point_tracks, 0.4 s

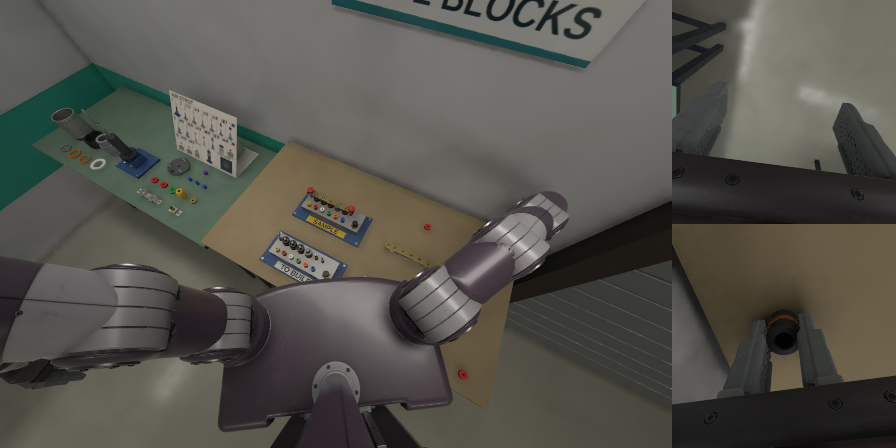R 610 50 915, 0 47 89, -49 77 -41, 27. L -492 251 491, 1 46 89, -37 83 -43, 94. Base. Camera 861, 0 -46 -89
0: (516.3, 221.4, 0.809)
1: (496.5, 231.4, 0.925)
2: (493.9, 241.1, 0.906)
10: (27.4, 345.1, 0.385)
11: (71.2, 376.4, 0.467)
12: (115.6, 318.0, 0.516)
base: (0.000, 0.000, 0.000)

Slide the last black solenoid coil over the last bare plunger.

0: (510.5, 218.1, 0.779)
1: (490.0, 231.7, 0.889)
2: (488.7, 236.0, 0.881)
10: (27.6, 345.0, 0.385)
11: (71.3, 376.3, 0.467)
12: (115.7, 317.9, 0.516)
